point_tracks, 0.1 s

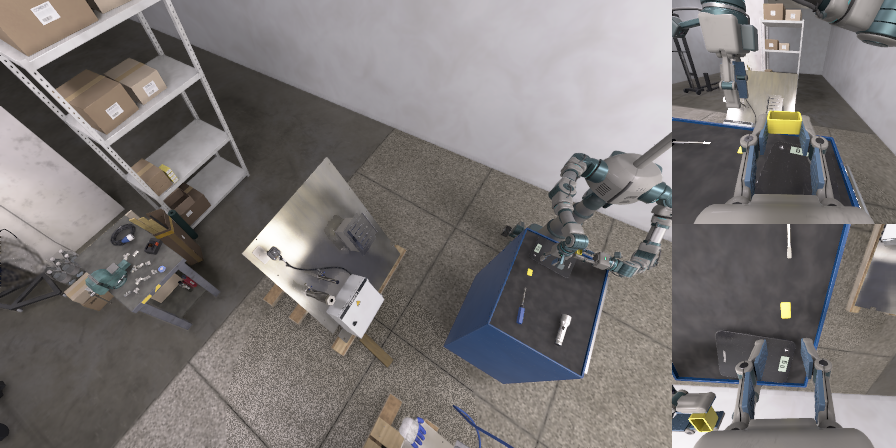R 1096 187 1541, 3 50 87, -90 -37 24, 44. L 1251 147 1545, -90 -36 25, 43 -79 42, 37. Base. Camera 1854, -4 -49 -87
0: (562.1, 249.4, 1.436)
1: (554.2, 261.7, 1.533)
2: (540.9, 256.7, 1.548)
10: (603.0, 260.5, 1.515)
11: (577.4, 247.0, 1.557)
12: (576.5, 256.1, 1.533)
base: (0.000, 0.000, 0.000)

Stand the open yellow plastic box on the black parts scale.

0: (570.7, 244.6, 1.394)
1: (561.9, 257.4, 1.490)
2: (548.2, 252.3, 1.506)
10: (603.0, 260.6, 1.515)
11: (577.4, 248.0, 1.554)
12: (576.6, 255.1, 1.535)
